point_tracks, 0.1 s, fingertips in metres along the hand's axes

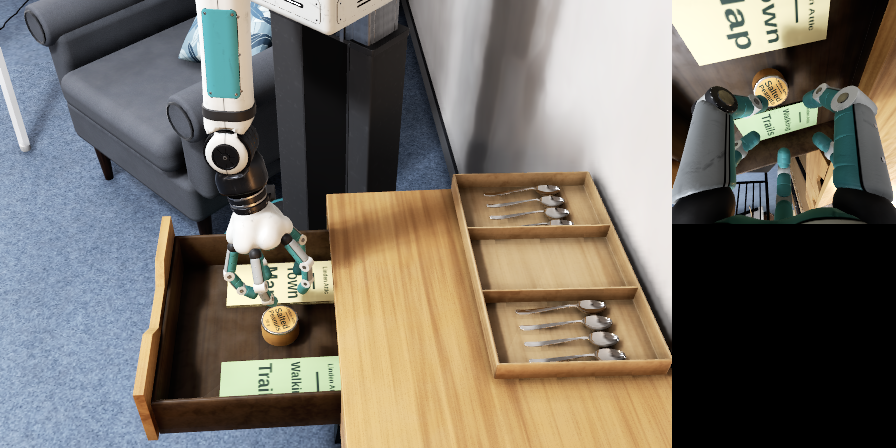R -97 98 1178, 22 84 49, 47 34 -81, 71, tips 0 -43 145, 46 -15 145, 28 38 145, -24 33 144, -38 -13 145. Camera 1008, 0 -73 -69
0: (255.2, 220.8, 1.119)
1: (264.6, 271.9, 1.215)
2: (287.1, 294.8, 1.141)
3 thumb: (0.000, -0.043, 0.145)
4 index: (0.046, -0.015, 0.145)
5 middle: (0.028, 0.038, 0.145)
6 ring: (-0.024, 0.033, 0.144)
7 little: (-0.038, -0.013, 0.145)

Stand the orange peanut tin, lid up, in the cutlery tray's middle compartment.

0: (254.7, 225.6, 1.126)
1: (263.8, 274.7, 1.225)
2: (288.3, 299.7, 1.145)
3 thumb: (0.000, -0.047, 0.146)
4 index: (0.043, -0.014, 0.145)
5 middle: (0.027, 0.036, 0.145)
6 ring: (-0.027, 0.037, 0.145)
7 little: (-0.043, -0.014, 0.146)
